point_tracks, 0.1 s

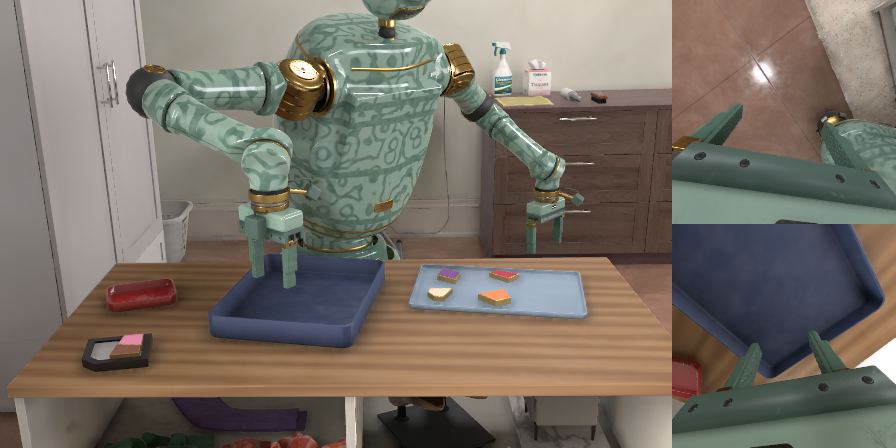R -107 87 1331, 2 95 31, 74 19 -64, 66. L 560 52 2088, 4 95 30, -74 23 -63, 110. Camera 1216, -3 -95 -30
0: (269.1, 206.8, 1.294)
1: (255.4, 268.1, 1.358)
2: (290.4, 279.9, 1.303)
10: (545.1, 199.3, 2.052)
11: (529.3, 248.4, 2.047)
12: (557.2, 236.6, 2.129)

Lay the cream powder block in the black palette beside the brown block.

0: (299.0, 203.2, 1.310)
1: (286.8, 263.1, 1.379)
2: (317.1, 276.5, 1.315)
10: (545.2, 199.3, 2.052)
11: (529.3, 248.4, 2.047)
12: (557.2, 236.6, 2.129)
